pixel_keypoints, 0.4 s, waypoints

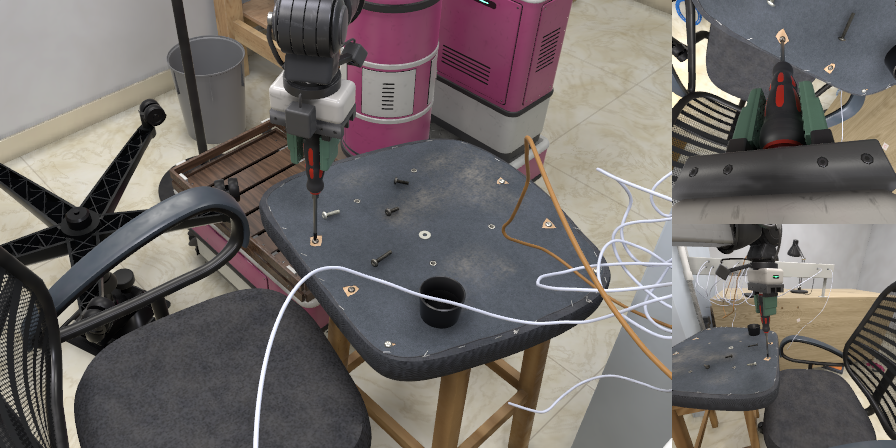R -28 -94 930, 0 72 69, 93 25 -26, 30. Camera 1399, -1 -73 -69

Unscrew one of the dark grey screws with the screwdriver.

R474265493473380493482390495
